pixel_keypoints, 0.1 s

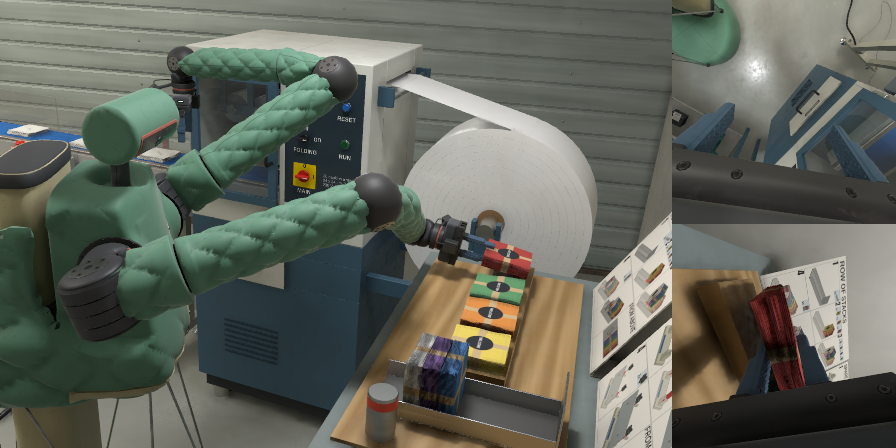R 397 74 1809, 93 29 -24, 17 -89 -41, 31. L -448 -271 2064, -4 92 38, -3 -38 92, 110. Base. Camera 837, 4 -92 -38

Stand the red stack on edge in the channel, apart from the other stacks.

R605496490647527489652504491 L348303500353355500346372500 B500500500
